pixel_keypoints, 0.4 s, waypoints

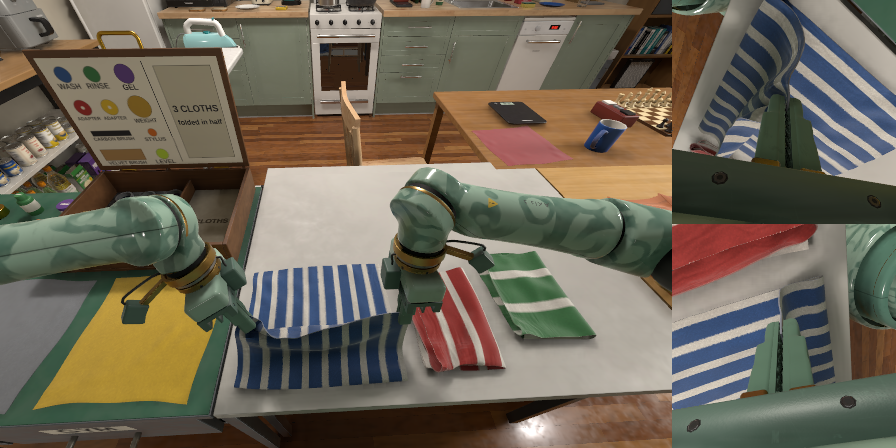R 113 150 452, 0 83 56, 6 55 -83, 2. L -146 160 444, 33 74 58, -40 -45 80, 2. Base. Head 0 46. Camera 1294, 0 -70 -72

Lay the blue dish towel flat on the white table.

R558498689551579630553587641 L390518669414590628419596647 B500500500
